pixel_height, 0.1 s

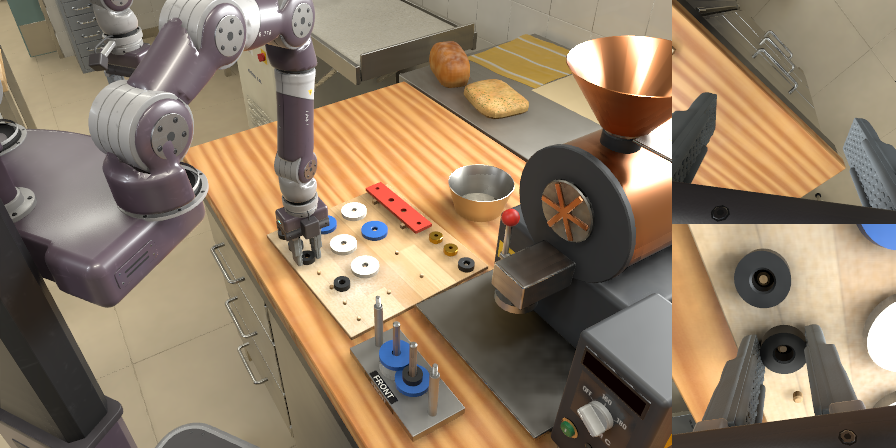R -116 820 915, -1 100 -1, 88 1 47, 32. L -418 531 1057, 0 100 0, -90 0 44, 94. Base. Camera 847, -4 63 78, 100 7 0

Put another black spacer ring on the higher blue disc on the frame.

R305245052500500500468 L143105315500500500500 B500500500
